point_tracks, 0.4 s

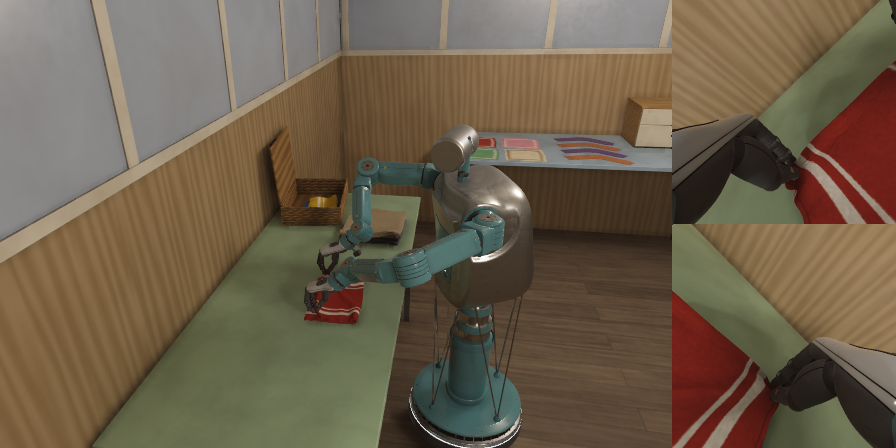R -40 183 1941, -17 88 44, -98 -21 5, 0, tips 15 38 125, 22 52 126, 6 51 126. L -75 290 1720, -16 88 45, 97 22 -8, 0, tips 15 -36 124, 21 -49 125, 4 -47 126. Base. Camera 1040, -3 -90 -43
0: (329.9, 243.2, 1.888)
1: (327.4, 270.1, 1.940)
2: (322.4, 269.0, 1.941)
3: (0.015, 0.038, 0.125)
4: (0.022, 0.052, 0.126)
5: (0.006, 0.051, 0.126)
10: (318.3, 278.0, 1.665)
11: (316.1, 307.3, 1.719)
12: (310.5, 305.9, 1.721)
13: (0.015, -0.036, 0.124)
14: (0.021, -0.049, 0.125)
15: (0.004, -0.047, 0.126)
base: (0.000, 0.000, 0.000)

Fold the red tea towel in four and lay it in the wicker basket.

0: (336.7, 243.9, 1.885)
1: (327.6, 269.2, 1.939)
2: (322.9, 267.2, 1.938)
3: (0.021, 0.077, 0.104)
4: (0.018, 0.025, 0.112)
5: (0.005, 0.038, 0.118)
10: (325.8, 278.6, 1.660)
11: (316.0, 306.0, 1.715)
12: (310.7, 303.7, 1.715)
13: (0.020, -0.074, 0.104)
14: (0.018, -0.025, 0.112)
15: (0.006, -0.034, 0.117)
